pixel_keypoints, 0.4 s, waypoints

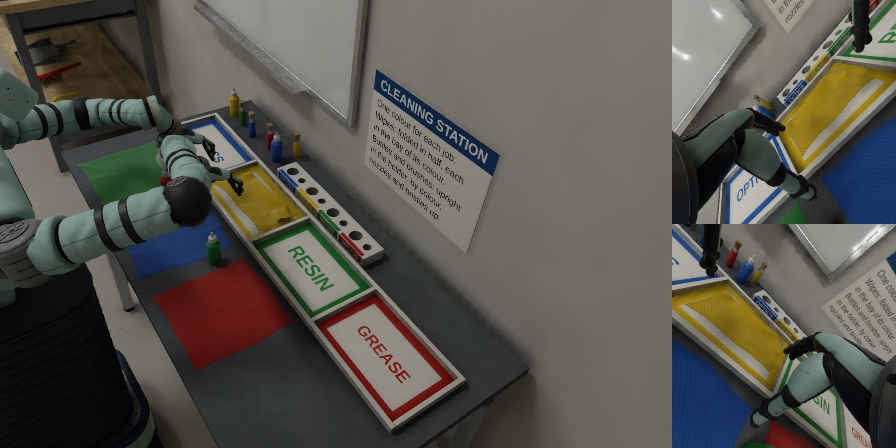R -300 -71 1405, -6 72 69, 84 -33 42, 81, tips 13 -10 103, 18 88 105, 4 89 105. L -388 -174 1506, -5 73 68, -84 33 -42, 81, tips 13 8 104, 18 -85 106, 3 -88 105. Base. Camera 1066, 7 -73 -68

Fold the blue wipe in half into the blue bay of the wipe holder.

R359415482345480482382462483t500499500i500501499m500501500 L335362483325424484360409484t500502499i501496499m500498500 B500500500
